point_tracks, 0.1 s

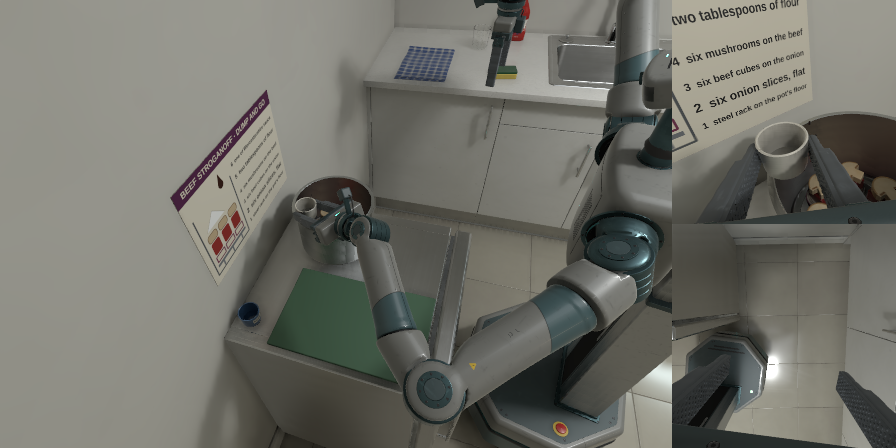R 486 -462 1196, 9 68 73, 48 -67 57, 128. L -77 -37 1065, -59 -22 78, 75 -53 41, 56. Base. Camera 939, -9 -68 -73
0: (504.2, 29.5, 1.109)
1: (489.1, 81.9, 1.154)
2: (501.0, 60.1, 1.238)
10: (332.2, 219.0, 0.972)
11: (317.1, 202.4, 1.081)
12: (295.4, 216.7, 1.050)
base: (0.000, 0.000, 0.000)

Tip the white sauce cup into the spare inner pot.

0: (504.1, 29.6, 1.109)
1: (489.0, 82.0, 1.154)
2: (501.0, 60.1, 1.238)
10: (313.7, 236.6, 0.948)
11: (297.7, 219.0, 1.055)
12: (277.1, 233.8, 1.024)
